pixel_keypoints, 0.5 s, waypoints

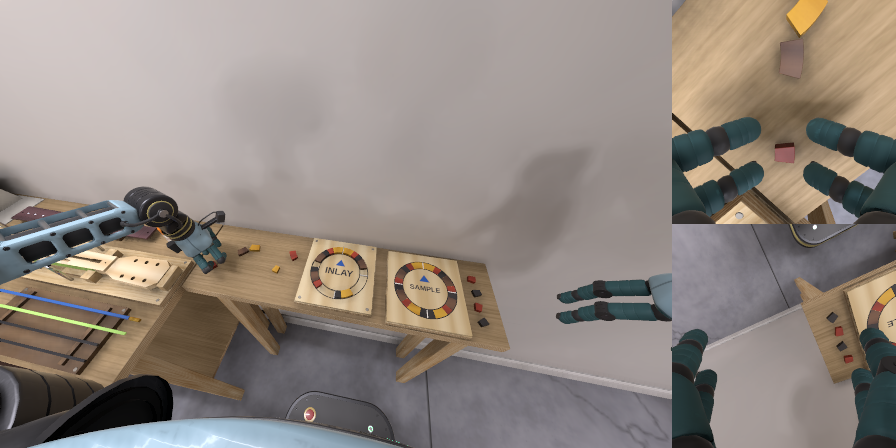R 408 154 317, 0 66 75, -82 -43 38, 112, tips 19 -66 131, 19 66 131, -19 66 131, -19 -66 131. L -325 90 617, 16 56 81, 59 60 -54, 28, tips 18 22 109, 19 -22 109, -19 -22 109, -19 22 109. Base. Camera 547, 0 -67 -75

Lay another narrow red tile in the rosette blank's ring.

R880608499849707500729621499t500500500i500500500m500500500r500500500 L356523531387560534384548519t500491500i500509500m500509500r500491500 B500500500
